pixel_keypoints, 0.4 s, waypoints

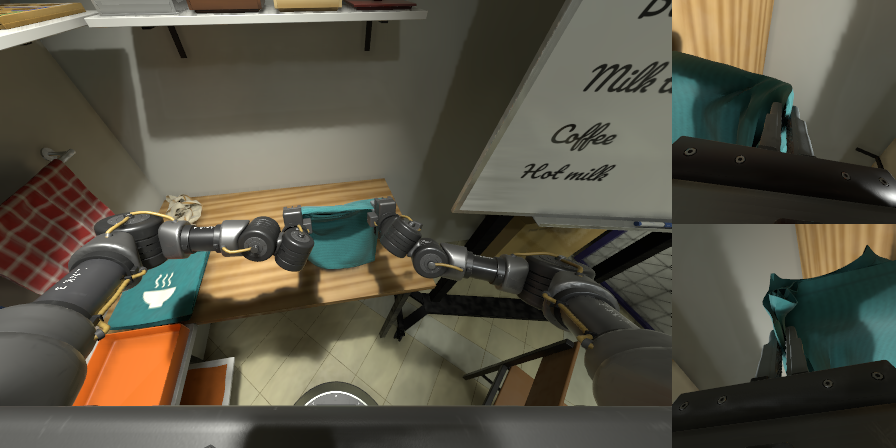R 122 -58 716, -15 -44 89, 6 89 45, 7. L -125 -31 690, -15 -43 89, -6 -89 -44, 8. Base. Head 0 49. Camera 829, 0 -66 -75

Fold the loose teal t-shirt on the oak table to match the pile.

R552487498538460501539468495 L460504499460473501460481495 B500500500
